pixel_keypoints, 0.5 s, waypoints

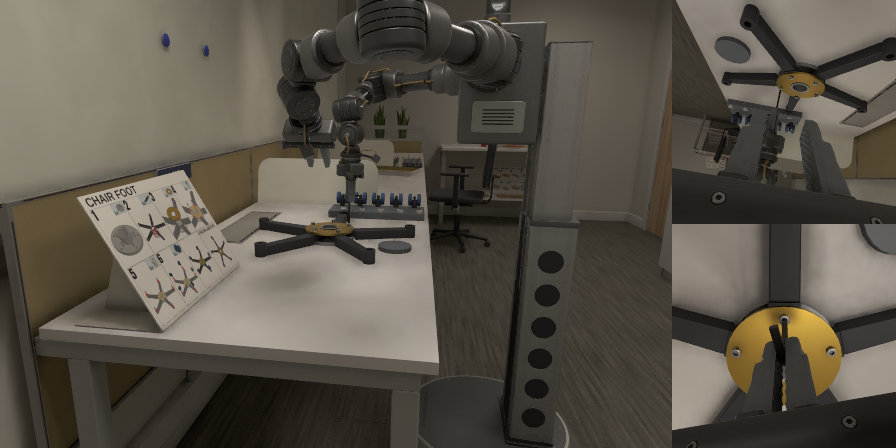R 48 -84 1583, -1 97 23, 35 22 -91, 5. L -41 -149 1137, 17 52 83, -97 -5 23, 30. Base. Camera 429, 0 -97 -24

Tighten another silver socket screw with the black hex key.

R513404502510459494515459508 L471353500 B500500500
